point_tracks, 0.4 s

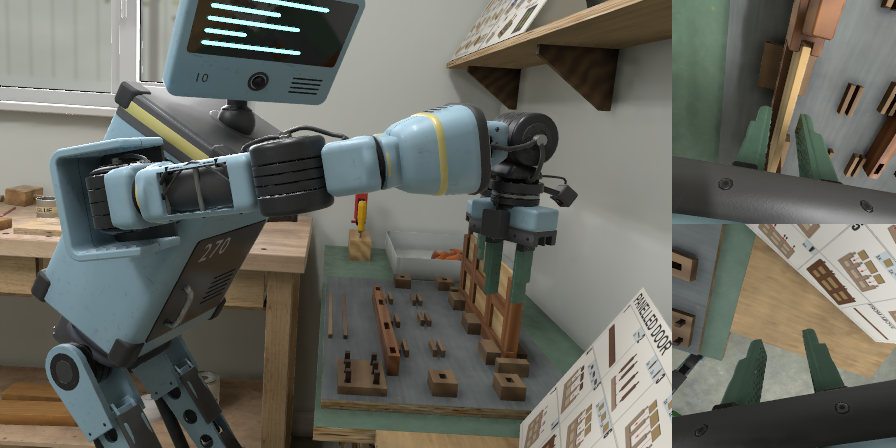R 233 91 859, -6 98 18, 57 18 -80, 35. L 349 70 1419, -6 98 19, -100 -6 -1, 24. Base. Camera 504, 6 -98 -18
0: (513.4, 203.0, 0.837)
1: (488.1, 283.3, 0.881)
2: (519.5, 294.1, 0.837)
10: (493.0, 201.8, 1.397)
11: (477.8, 253.1, 1.419)
12: (497.0, 254.2, 1.419)
base: (0.000, 0.000, 0.000)

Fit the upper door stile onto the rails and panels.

0: (513.4, 202.8, 0.837)
1: (488.0, 283.2, 0.881)
2: (519.4, 293.9, 0.837)
10: (493.7, 190.9, 1.392)
11: (474.9, 242.3, 1.414)
12: (501.1, 243.9, 1.415)
